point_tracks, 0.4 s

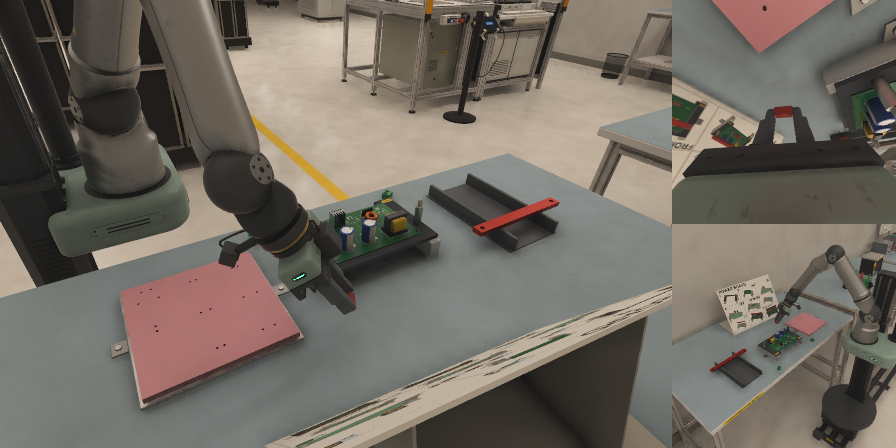R 12 100 554, 54 67 51, -5 -57 82, 25. Base. Camera 460, 2 -83 -56
0: (293.0, 238.7, 0.493)
1: (344.7, 306.6, 0.535)
2: (342.5, 283.3, 0.572)
base: (0.000, 0.000, 0.000)

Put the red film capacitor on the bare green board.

0: (292.0, 216.2, 0.497)
1: (303.7, 297.4, 0.545)
2: (313.0, 279.1, 0.575)
